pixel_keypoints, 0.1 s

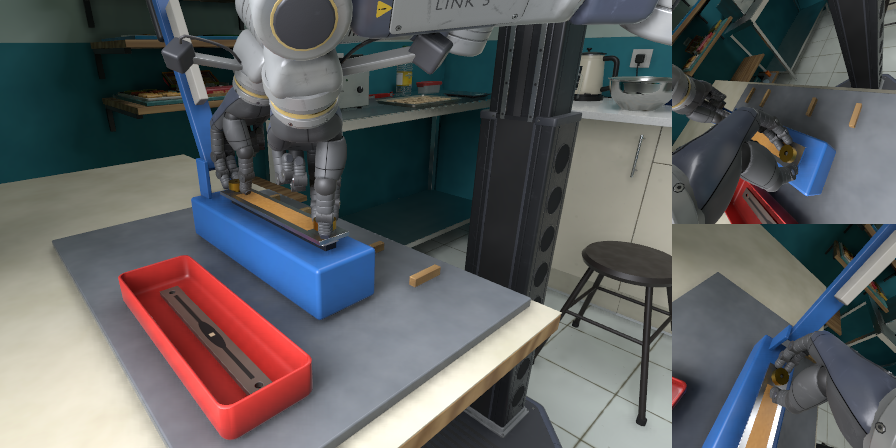R -140 -62 617, 2 93 37, -59 -29 75, 27, tips 15 25 125, 25 67 126, 7 68 125, -10 42 57, -22 41 52. L -12 -7 474, 2 93 37, 4 36 -93, 27, tips 15 -25 124, 24 -67 125, 6 -65 125, -10 -43 56, -22 -42 51. Base. Camera 286, -1 -93 -38

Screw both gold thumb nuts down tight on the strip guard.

R393303500416437512387430490t500499499i499503499m500502500r500499507l501497504 L485322501499501504477479500t500500500i500499500m500500500r500500500l501501501 B500500500
